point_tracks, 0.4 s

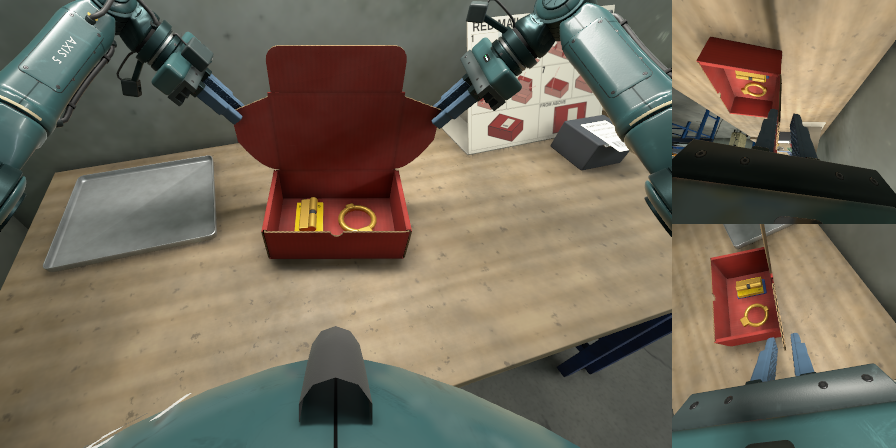R 182 -192 560, -62 48 63, 0 -80 60, 20. L -178 -198 555, 61 47 63, 0 -80 60, 20. Base. Head 0 48. Camera 1266, 0 -67 -74
0: (502.5, 60.0, 0.485)
1: (440.5, 121.1, 0.548)
2: (436.0, 107.6, 0.572)
10: (169.0, 54.7, 0.479)
11: (235.8, 103.5, 0.567)
12: (231.5, 116.8, 0.543)
base: (0.000, 0.000, 0.000)
head: (-0.001, 0.837)

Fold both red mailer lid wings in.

0: (507.1, 70.1, 0.463)
1: (438.2, 124.7, 0.539)
2: (439.0, 112.9, 0.559)
10: (165.5, 63.9, 0.459)
11: (233.1, 109.0, 0.555)
12: (233.8, 120.4, 0.536)
head: (0.000, 0.836)
